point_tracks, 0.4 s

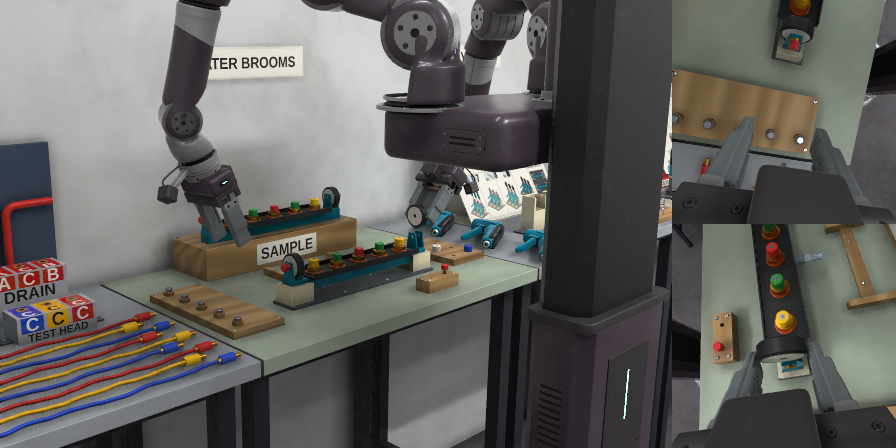R 184 -20 1749, -47 83 -29, -68 -14 72, 49. L -184 19 1408, 30 85 43, 69 12 -71, 60. Base. Camera 1298, 0 -97 -23
0: (444.9, 168.4, 1.783)
1: (433.0, 215.8, 1.724)
2: (408.8, 211.6, 1.773)
10: (203.0, 173.1, 1.356)
11: (242.8, 236.8, 1.380)
12: (215.2, 231.0, 1.436)
base: (0.000, 0.000, 0.000)

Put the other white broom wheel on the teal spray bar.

0: (444.1, 172.9, 1.784)
1: (430.3, 220.3, 1.729)
2: (409.6, 216.5, 1.771)
